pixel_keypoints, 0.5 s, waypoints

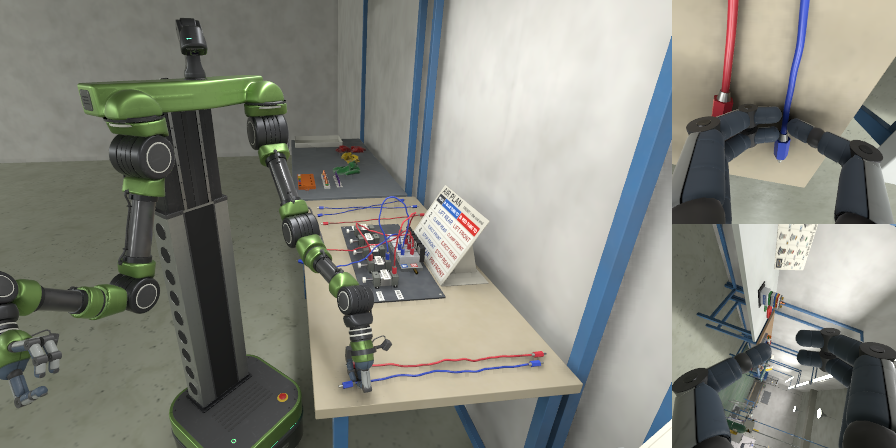R -505 279 666, 87 34 -36, 32 -94 -11, 24, tips 0 -21 130, 12 20 130, -12 20 131. L 60 428 1020, -5 91 41, 28 41 -87, 6, tips 0 12 129, 12 -11 131, -12 -12 130. Base. Camera 804, 0 -91 -40

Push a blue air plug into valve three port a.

R174689500210754500216717499t500500499i500500500m500500500 L525685501522740505520733498t500498500i500508500m500501500 B500500500
